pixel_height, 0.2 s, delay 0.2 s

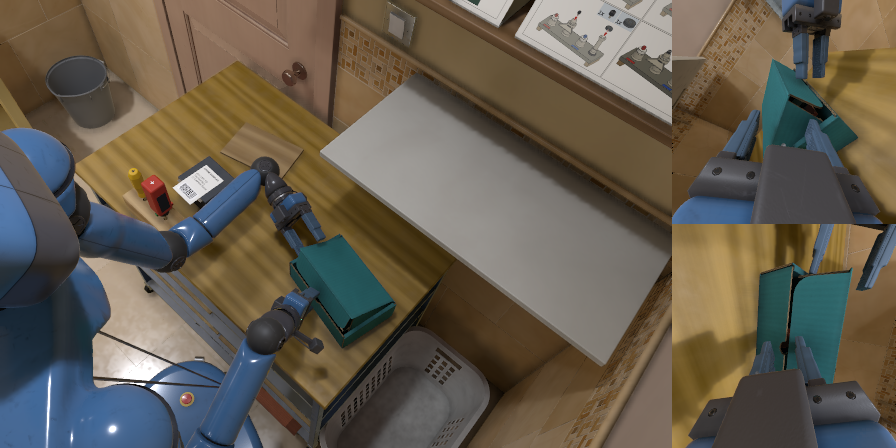R 12 1151 497, 39 66 64, 35 -75 56, 32. L 9 1122 635, 54 23 -81, -56 82 -14, 67. Base. Camera 1241, 6 85 53, 100 -7 0

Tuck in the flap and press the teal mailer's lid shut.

R308300081499500501500 L309243114501500501501 B500500500
